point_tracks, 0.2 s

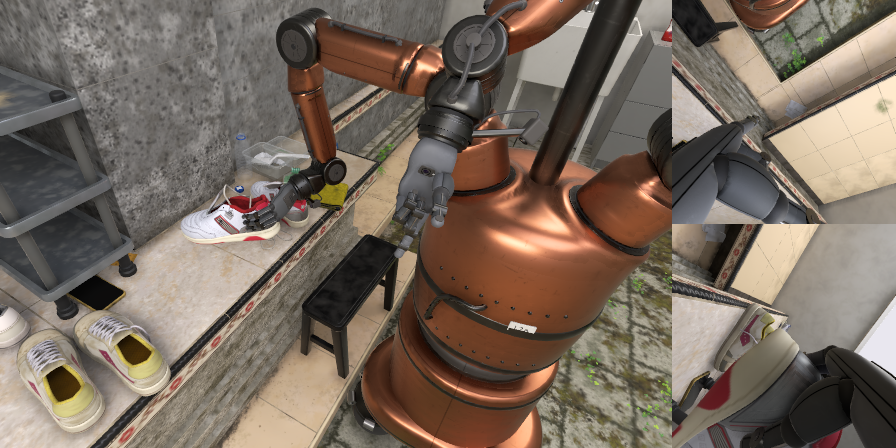R -197 -19 939, -94 23 24, -5 62 -78, 61, tips 13 -1 105, 18 74 106, 4 72 106, -10 69 103. L 93 18 444, -29 81 -51, 22 -46 -86, 77, tips 13 11 103, 16 -123 77, 4 -34 54, -8 -31 49. Camera 779, 5 -78 -62
0: (298.5, 203.2, 0.910)
1: (255.6, 205.2, 0.971)
2: (248.1, 225.9, 0.907)
3: (0.013, -0.001, 0.105)
4: (0.018, 0.074, 0.106)
5: (0.004, 0.072, 0.106)
6: (-0.010, 0.069, 0.103)
10: (434.2, 160.9, 0.506)
11: (436.2, 218.5, 0.403)
12: (401.7, 255.8, 0.486)
13: (0.013, 0.011, 0.103)
14: (0.016, -0.123, 0.077)
15: (0.004, -0.034, 0.054)
16: (-0.008, -0.031, 0.049)

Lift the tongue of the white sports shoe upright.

0: (290.4, 204.3, 0.934)
1: (252.3, 203.8, 1.002)
2: (242.0, 219.4, 0.951)
3: (0.010, 0.033, 0.104)
4: (0.017, 0.046, 0.101)
5: (0.005, 0.058, 0.103)
6: (-0.010, 0.063, 0.102)
10: (434.4, 160.9, 0.506)
11: (436.5, 218.5, 0.403)
12: (402.0, 255.8, 0.486)
13: (0.013, 0.010, 0.103)
14: (0.016, -0.124, 0.076)
